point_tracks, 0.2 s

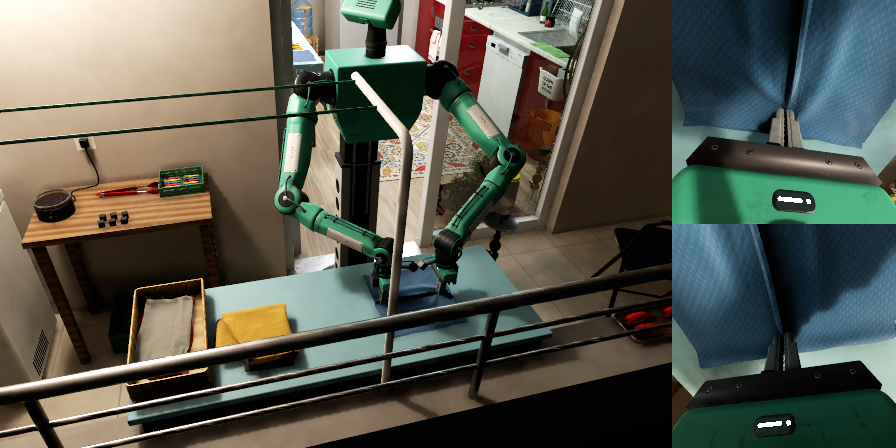R 158 256 1711, -1 82 58, 22 57 -79, 4. L 361 230 1751, 0 81 58, -21 -57 80, 2. Base. Camera 2013, 1 -82 -58
0: (384.1, 271.9, 1.641)
1: (380.7, 296.5, 1.720)
2: (382.8, 301.3, 1.702)
10: (443.8, 262.9, 1.682)
11: (438.2, 287.4, 1.760)
12: (440.6, 291.7, 1.742)
base: (0.000, 0.000, 0.000)

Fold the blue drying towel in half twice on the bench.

0: (384.4, 267.0, 1.632)
1: (381.0, 292.3, 1.710)
2: (383.2, 297.3, 1.690)
10: (444.5, 258.1, 1.674)
11: (439.2, 283.5, 1.750)
12: (441.5, 287.3, 1.734)
